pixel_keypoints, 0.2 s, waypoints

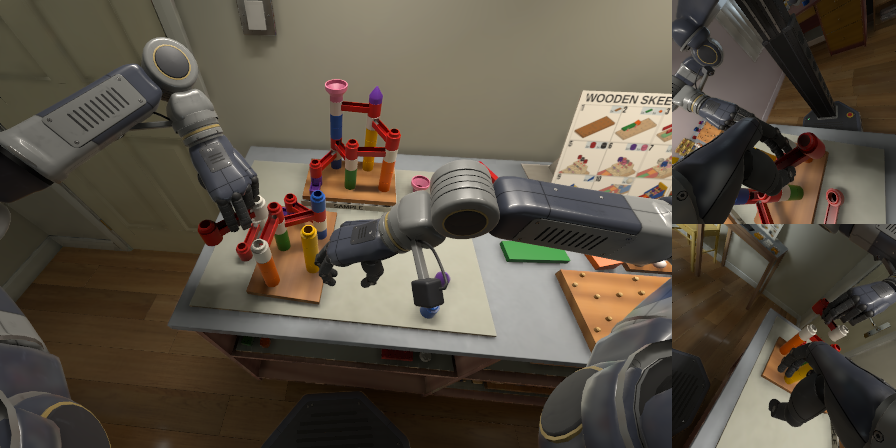R 22 94 468, -2 62 79, -98 -16 11, 41, tips 15 19 124, 24 75 125, 7 75 125, -10 40 66, -22 40 59. L -183 -11 490, -1 62 78, -61 -62 49, 15, tips 15 -32 123, 24 -62 125, 6 -62 124, -10 -43 56, -22 -42 51. Base. Camera 1395, 0 -62 -78

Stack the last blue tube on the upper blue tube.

R549539527556599521521590522t500500500i500500500m500500500r500500499l500500499 L399406458416482461421494472t502477492i498511496m499511495r499500501l500500500
